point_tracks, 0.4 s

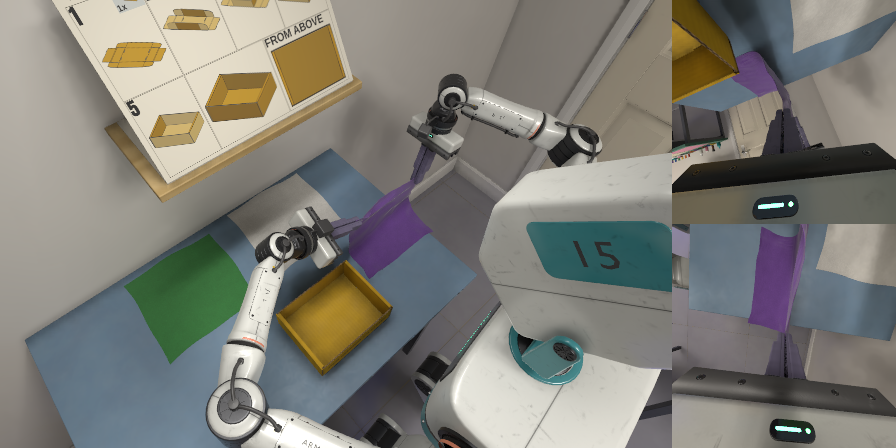R 217 -124 1080, -15 64 76, -67 -63 40, 2. L 45 -1 987, 64 -21 74, -55 -79 26, 2. Base. Camera 969, 2 -54 -84
0: (430.8, 141.1, 0.989)
1: (419.2, 179.0, 1.075)
2: (413.0, 174.2, 1.084)
10: (320.5, 234.0, 0.899)
11: (350.9, 219.1, 0.990)
12: (355.9, 226.1, 0.985)
base: (0.000, 0.000, 0.000)

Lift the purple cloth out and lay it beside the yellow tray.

0: (425.0, 142.0, 1.006)
1: (414.0, 179.1, 1.093)
2: (407.9, 174.4, 1.101)
10: (316.6, 232.6, 0.916)
11: (346.5, 218.7, 1.008)
12: (350.9, 225.1, 1.003)
